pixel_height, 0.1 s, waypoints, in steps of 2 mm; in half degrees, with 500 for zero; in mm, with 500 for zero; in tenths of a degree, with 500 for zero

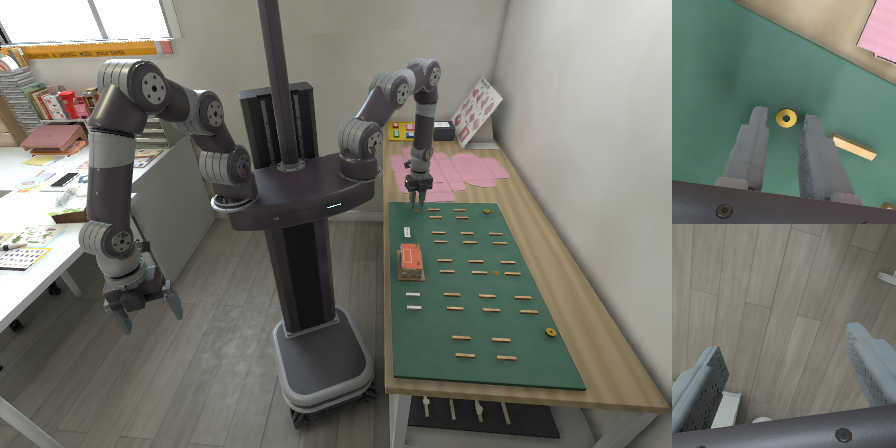R -426 587 478, 0 100 0, 94 0 33, 94. L 282 774 1164, 0 100 0, 99 0 15, 27. Base. Camera 1621, -3 59 80, 100 5 0

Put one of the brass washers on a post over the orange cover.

R152318517 L416205417 B500500499
